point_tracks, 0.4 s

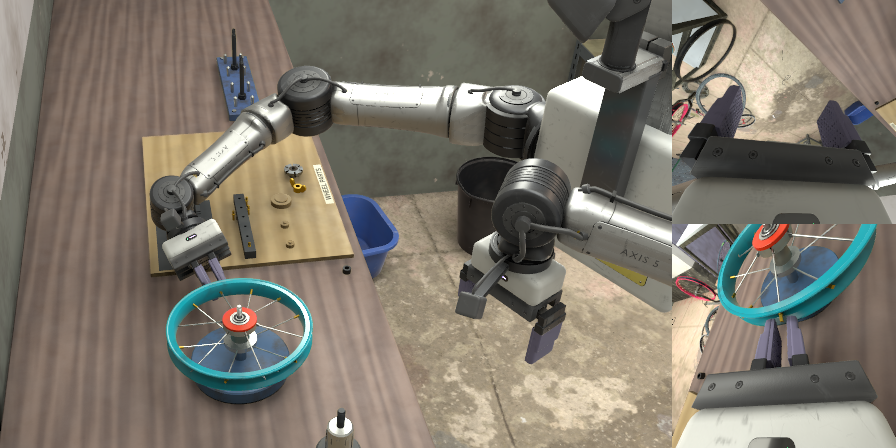R -190 101 1388, 49 78 -39, -87 45 -20, 11. L 198 116 1018, -5 80 60, -64 -48 60, 94. Base. Camera 1830, 5 -80 -60
0: (184.4, 227.4, 1.435)
1: (225.1, 281.4, 1.391)
2: (207.6, 290.5, 1.385)
10: (521.8, 241.4, 0.946)
11: (468.3, 296.3, 1.052)
12: (542.1, 349.7, 0.984)
base: (0.000, 0.000, 0.000)

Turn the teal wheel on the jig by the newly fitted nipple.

0: (180.8, 206.6, 1.417)
1: (222.5, 262.0, 1.379)
2: (204.9, 271.2, 1.374)
10: (521.9, 241.4, 0.946)
11: (468.5, 296.4, 1.052)
12: (542.2, 349.7, 0.983)
